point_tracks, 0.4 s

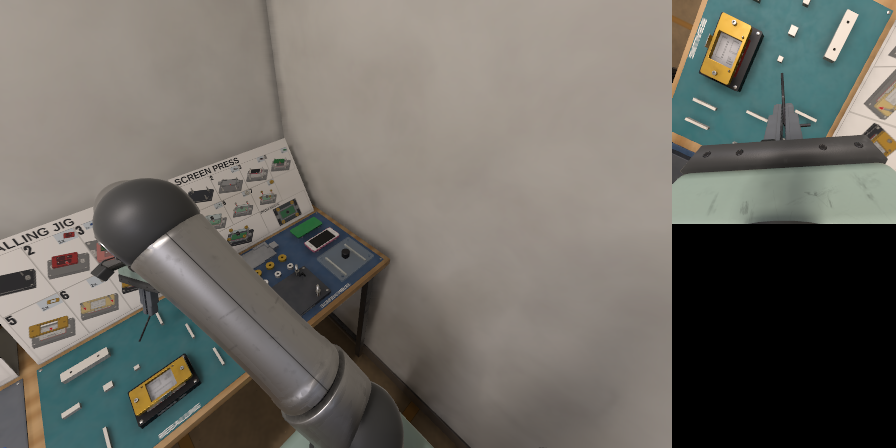R -453 207 672, -12 94 33, -96 -20 21, 4. Base. Camera 707, 0 -75 -67
0: (144.2, 264.4, 0.632)
1: (153.7, 309.0, 0.669)
2: (145.7, 306.5, 0.674)
base: (0.000, 0.000, 0.000)

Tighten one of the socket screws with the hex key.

0: (95.6, 301.4, 0.524)
1: (132.3, 329.5, 0.608)
2: (122.6, 330.8, 0.605)
